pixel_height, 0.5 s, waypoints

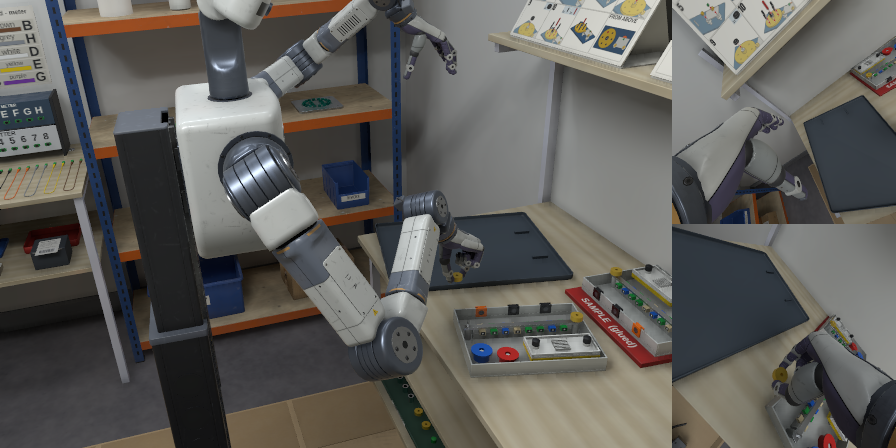R 227 723 1189, 0 100 0, 84 0 55, 9, tips 15 29 124, 15 62 125, 6 44 65, -10 41 58, -21 40 52. L 209 350 1527, 0 100 0, -97 0 -23, 96, tips 15 12 123, 21 -106 124, 4 -106 125, -13 -107 122, -28 -104 102. Base. Camera 814, -3 44 90, 100 6 0

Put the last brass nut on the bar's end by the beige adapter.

R467302086500435500491t501510497i501490497m500501497r499501499l500501499 L429071464500500500500
